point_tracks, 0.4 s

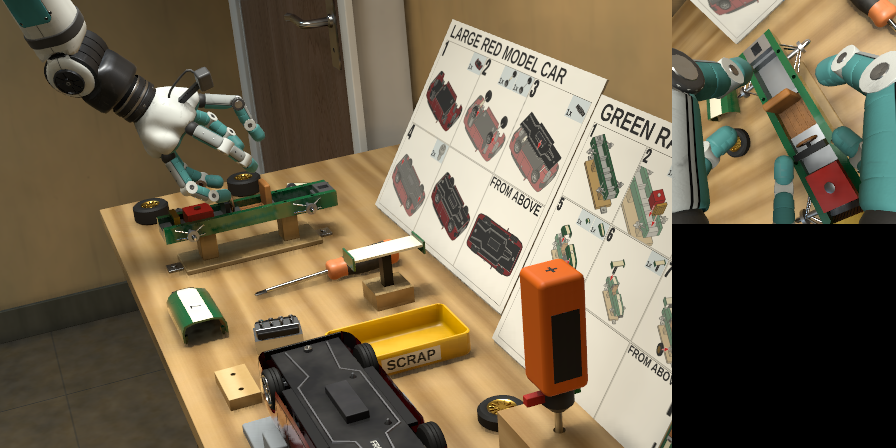R -140 -85 1535, 77 49 41, -58 80 13, 82, tips 0 -49 146, 46 -15 147, 29 40 146, -29 40 147, -46 -15 146. Base. Camera 628, -11 -92 -38
0: (161.1, 115.7, 1.486)
1: (254.8, 131.4, 1.529)
2: (212.6, 191.6, 1.542)
3: (0.000, -0.049, 0.146)
4: (0.046, -0.015, 0.147)
5: (0.029, 0.040, 0.146)
6: (-0.029, 0.040, 0.147)
7: (-0.046, -0.015, 0.146)
base: (0.000, 0.000, 0.000)

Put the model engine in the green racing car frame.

0: (169.4, 125.5, 1.446)
1: (259.9, 167.1, 1.443)
2: (211.9, 212.9, 1.483)
3: (0.000, -0.047, 0.146)
4: (0.045, -0.014, 0.147)
5: (0.028, 0.038, 0.146)
6: (-0.028, 0.038, 0.147)
7: (-0.045, -0.014, 0.147)
